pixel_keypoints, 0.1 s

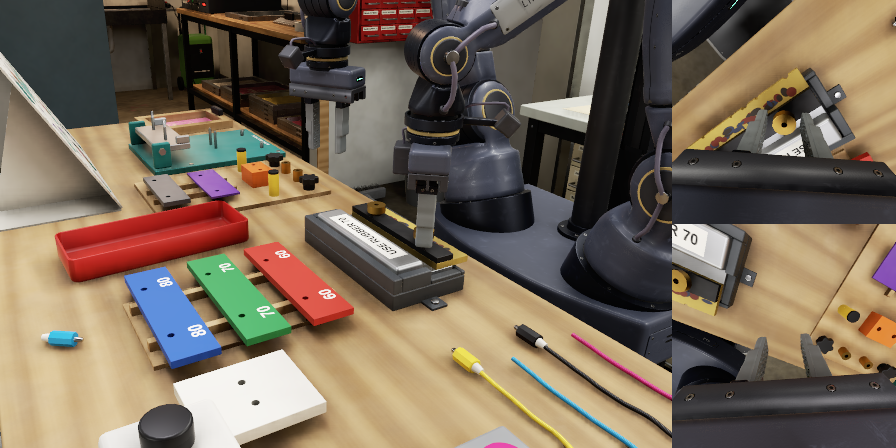R -14 -129 976, -1 92 39, -86 -21 46, 38. L 115 8 788, -1 92 40, -19 39 -90, 38. Base. Camera 1243, 1 -92 -40

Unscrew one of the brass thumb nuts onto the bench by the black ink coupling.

L593374500575518507598498494 B500500500
